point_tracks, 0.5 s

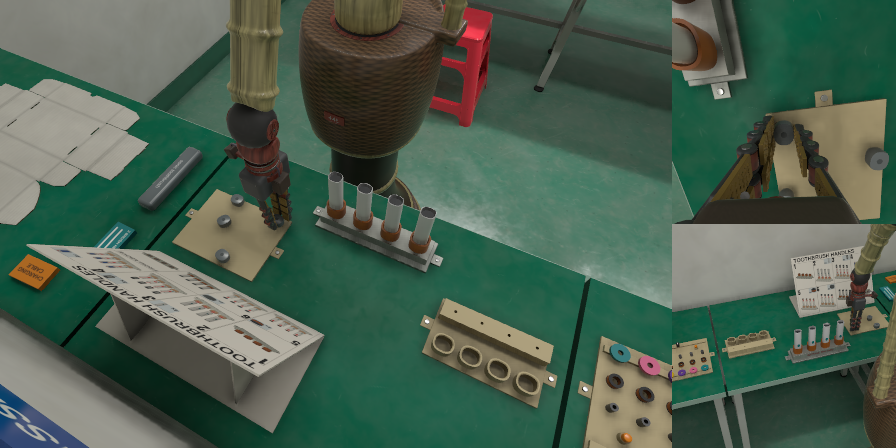R -132 -16 901, 2 54 84, -54 71 -45, 24. Base. Camera 787, -2 -55 -84
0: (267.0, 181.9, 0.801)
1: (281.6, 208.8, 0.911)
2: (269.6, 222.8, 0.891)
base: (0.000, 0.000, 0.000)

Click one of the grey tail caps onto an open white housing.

0: (277.0, 151.3, 0.717)
1: (289.8, 187.0, 0.825)
2: (280.5, 198.1, 0.810)
